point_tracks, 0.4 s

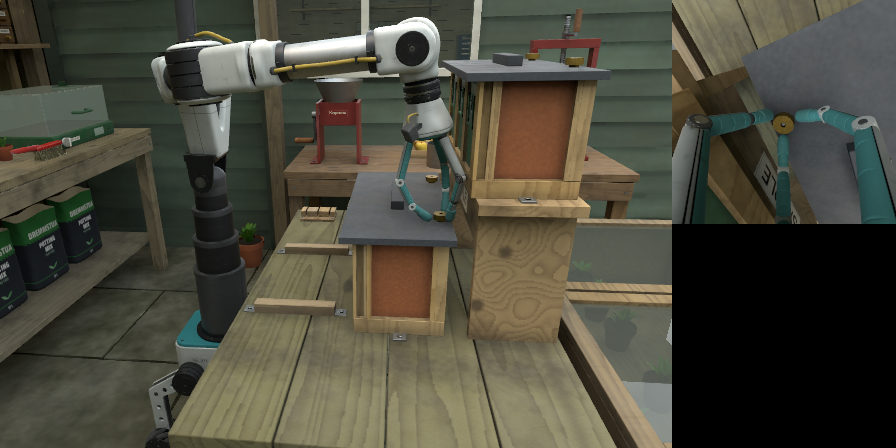R 187 -19 859, 22 91 36, -52 -20 83, 31, tips 0 -21 199, 18 12 198, -20 10 199. Base. Camera 500, -2 -93 -36
0: (429.6, 147.6, 0.816)
1: (449.4, 214.9, 0.838)
2: (429.6, 209.6, 0.880)
3: (0.000, -0.021, 0.199)
4: (0.018, 0.012, 0.198)
5: (-0.020, 0.010, 0.199)
base: (0.000, 0.000, 0.000)

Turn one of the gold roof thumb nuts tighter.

0: (430.8, 148.7, 0.815)
1: (451.4, 215.7, 0.839)
2: (429.2, 210.5, 0.881)
3: (0.000, -0.022, 0.199)
4: (0.019, 0.012, 0.199)
5: (-0.020, 0.012, 0.199)
